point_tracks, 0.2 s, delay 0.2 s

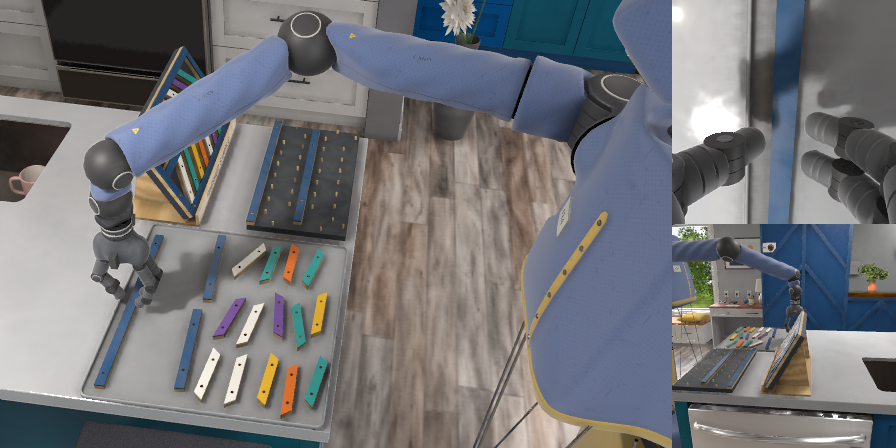R -433 144 1548, -5 73 68, 99 11 -4, 26, tips 0 -25 177, 15 24 179, -15 23 178. Base. Camera 2149, 6 -74 -67
0: (121.2, 251.2, 1.467)
1: (118.7, 290.2, 1.549)
2: (140.2, 292.7, 1.547)
3: (0.000, -0.025, 0.177)
4: (0.015, 0.024, 0.179)
5: (-0.015, 0.023, 0.178)
base: (0.000, 0.000, 0.000)

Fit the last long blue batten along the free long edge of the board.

0: (125.1, 257.6, 1.478)
1: (122.2, 296.0, 1.560)
2: (143.7, 298.6, 1.558)
3: (0.000, -0.024, 0.176)
4: (0.015, 0.023, 0.178)
